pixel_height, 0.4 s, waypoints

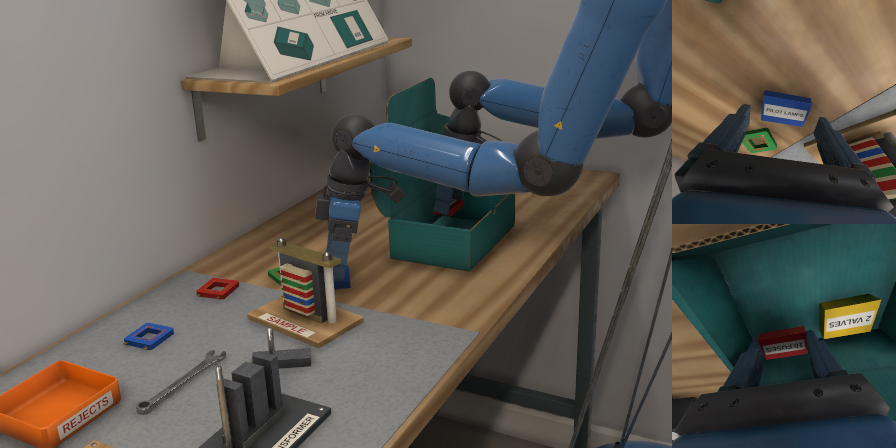R 185 535 1484, -17 98 10, -51 0 -86, 58. L -40 557 1279, -21 98 -1, 3 0 -100, 88. Base. Camera 595, -2 36 93, 100 7 0

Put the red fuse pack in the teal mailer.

R449219022500501500512 L333270020500501500472 B500500500
